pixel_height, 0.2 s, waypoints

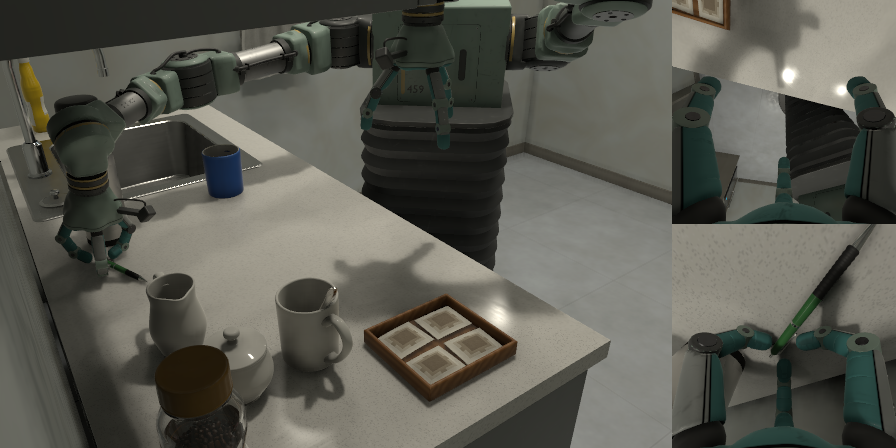R -418 500 831, -13 99 9, -59 0 -81, 30, tips 0 -23 133, 20 12 133, -20 12 133. L 120 277 853, 0 100 0, -98 0 21, 142, tips 0 82 147, 71 -41 147, -71 -41 147. Camera 505, -1 47 88, 100 3 0

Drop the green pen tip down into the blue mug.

R101264000500500500499t500500500i500500500m499500500 L418122228500500500500
